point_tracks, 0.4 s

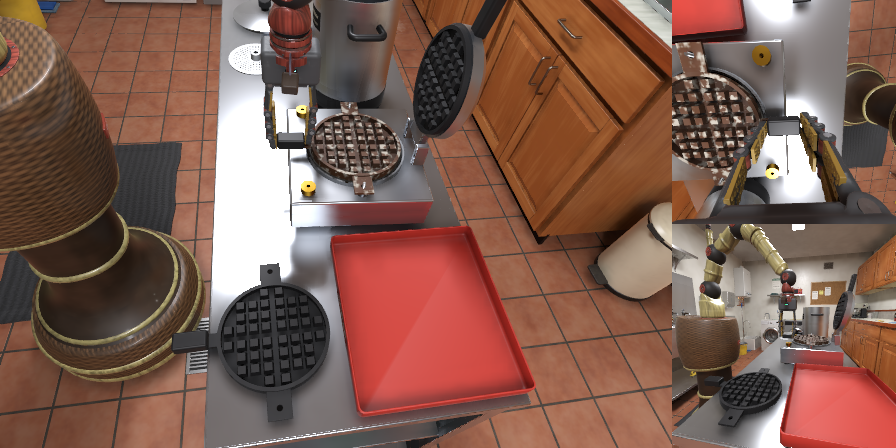R -86 -172 754, -9 58 81, -99 2 -13, 52. Camera 1445, 8 -58 -81
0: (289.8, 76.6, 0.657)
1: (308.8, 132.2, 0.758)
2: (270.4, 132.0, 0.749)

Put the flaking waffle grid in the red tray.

0: (287.9, 56.3, 0.628)
1: (304.9, 116.8, 0.729)
2: (273.8, 116.9, 0.722)
